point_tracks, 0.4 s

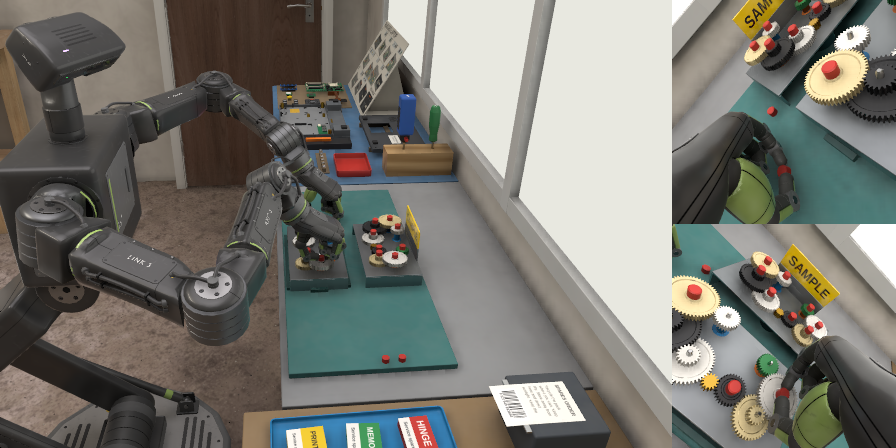R -28 77 1203, -2 87 49, 96 -12 24, 1, tips 19 35 106, 18 57 108, 7 45 64, -10 43 57, -22 42 52. L -30 -3 1441, -2 87 49, -97 -14 20, 2, tips 18 -34 106, 19 -57 108, 7 -45 65, -10 -42 58, -22 -41 53. Base. Camera 715, 2 -87 -49
0: (321.7, 209.0, 1.144)
1: (316.3, 261.9, 1.200)
2: (326.5, 260.5, 1.205)
3: (0.019, 0.035, 0.106)
4: (0.018, 0.057, 0.108)
5: (0.007, 0.045, 0.064)
6: (-0.010, 0.043, 0.057)
7: (-0.022, 0.042, 0.052)
10: (323.4, 176.9, 1.383)
11: (318.3, 221.3, 1.444)
12: (327.1, 222.5, 1.439)
13: (0.018, -0.034, 0.106)
14: (0.019, -0.057, 0.108)
15: (0.007, -0.045, 0.065)
16: (-0.010, -0.042, 0.058)
17: (-0.022, -0.041, 0.053)
base: (0.000, 0.000, 0.000)

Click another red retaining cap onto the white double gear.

0: (321.9, 212.6, 1.147)
1: (316.4, 265.2, 1.204)
2: (326.0, 263.9, 1.209)
3: (0.020, 0.054, 0.095)
4: (0.023, 0.037, 0.094)
5: (0.007, 0.045, 0.063)
6: (-0.010, 0.043, 0.056)
7: (-0.021, 0.041, 0.051)
10: (323.6, 177.0, 1.383)
11: (318.9, 221.4, 1.444)
12: (326.8, 222.6, 1.440)
13: (0.018, -0.036, 0.105)
14: (0.019, -0.054, 0.106)
15: (0.007, -0.045, 0.066)
16: (-0.010, -0.042, 0.059)
17: (-0.021, -0.041, 0.053)
